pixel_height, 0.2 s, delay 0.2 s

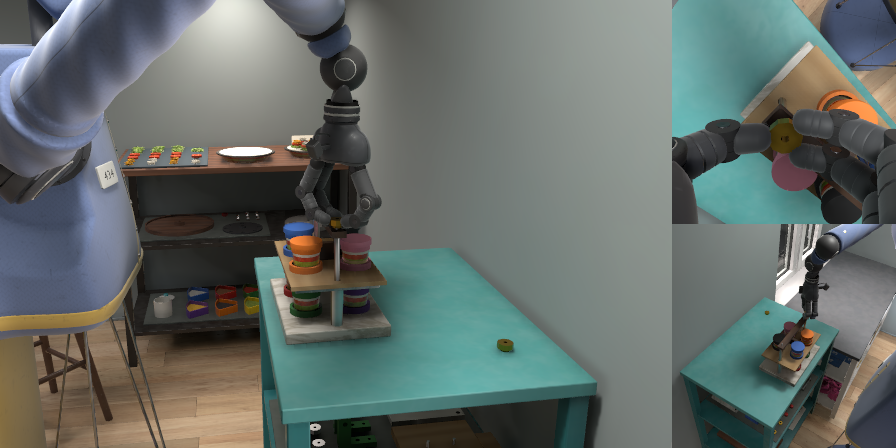R 3 320 1119, -3 100 0, -78 -3 62, 14, tips 0 -21 158, 15 16 159, -15 15 159. Base. Camera 530, 0 27 96, 100 0 0

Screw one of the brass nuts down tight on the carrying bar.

R336224209500589500486t500507497i500493497m500493496 B500500500
